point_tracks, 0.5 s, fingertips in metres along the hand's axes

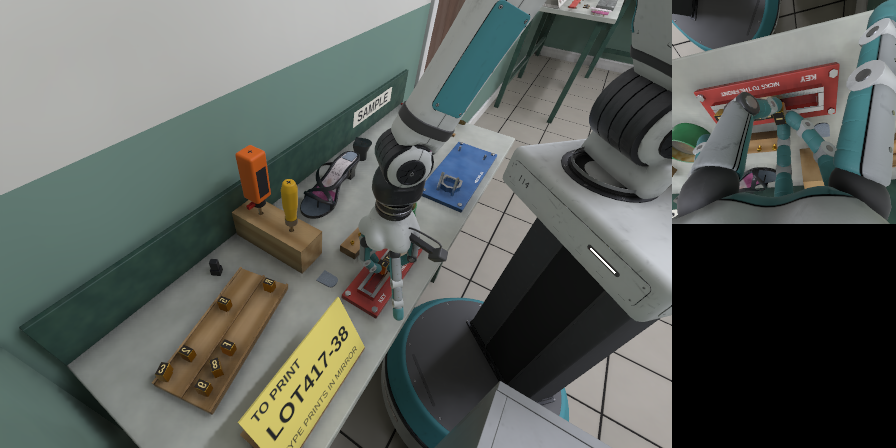R 90 80 666, -2 70 72, -98 -14 11, 14, tips 0 -18 147, 109 -35 133, 6 8 146, -10 14 147, -104 -34 136. Base. Camera 1379, 4 -71 -71
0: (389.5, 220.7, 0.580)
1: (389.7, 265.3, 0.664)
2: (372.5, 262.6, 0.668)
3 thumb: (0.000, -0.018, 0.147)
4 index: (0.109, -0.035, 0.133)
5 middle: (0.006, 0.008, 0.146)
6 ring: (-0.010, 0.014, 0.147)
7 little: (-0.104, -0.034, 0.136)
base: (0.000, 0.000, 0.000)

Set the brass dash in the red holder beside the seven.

0: (388.3, 225.7, 0.589)
1: (385.1, 268.6, 0.673)
2: (375.0, 267.0, 0.675)
3 thumb: (0.000, -0.015, 0.146)
4 index: (0.108, -0.035, 0.133)
5 middle: (0.004, 0.007, 0.145)
6 ring: (-0.008, 0.010, 0.145)
